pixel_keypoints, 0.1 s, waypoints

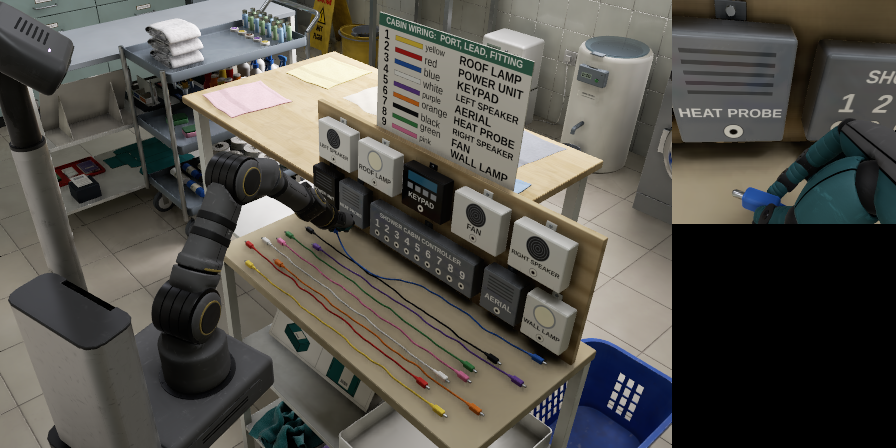R 0 14 1742, -21 38 90, 97 -1 23, 1, tips 14 29 105, 13 49 105, 5 37 54. Base. Camera 1054, -1 -83 -56

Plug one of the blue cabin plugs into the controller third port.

R508483474504511478509513475t501510497i502490496m500501500 B500499500
